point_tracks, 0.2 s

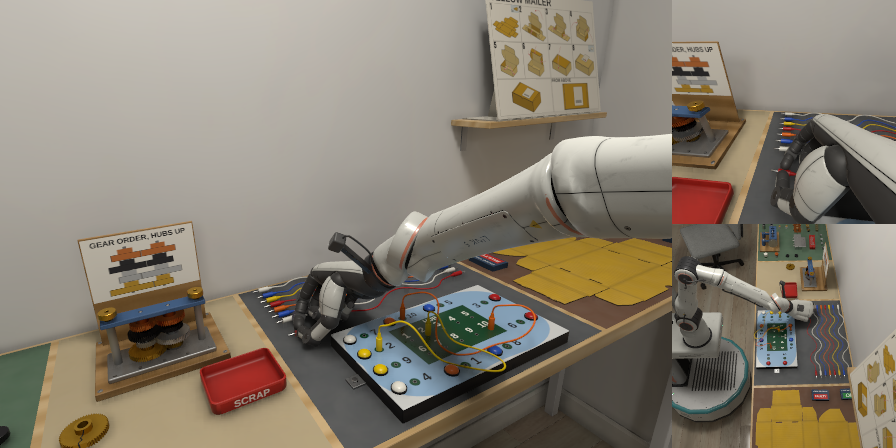R -67 201 736, -52 85 11, -31 -30 90, 0, tips 25 52 154, 26 77 156, 9 61 93, -14 58 83, -30 58 75. Base. Camera 419, -3 -95 -31
0: (332.2, 278.8, 0.723)
1: (299.2, 337.1, 0.727)
2: (296.7, 331.1, 0.745)
3: (0.025, 0.052, 0.154)
4: (0.026, 0.077, 0.156)
5: (0.009, 0.061, 0.093)
6: (-0.014, 0.058, 0.083)
7: (-0.030, 0.058, 0.075)
base: (0.000, 0.000, 0.000)

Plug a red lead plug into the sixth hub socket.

0: (331.7, 279.6, 0.723)
1: (299.2, 338.2, 0.727)
2: (296.8, 332.2, 0.745)
3: (0.025, 0.058, 0.152)
4: (0.027, 0.071, 0.154)
5: (0.009, 0.062, 0.090)
6: (-0.015, 0.059, 0.080)
7: (-0.030, 0.059, 0.073)
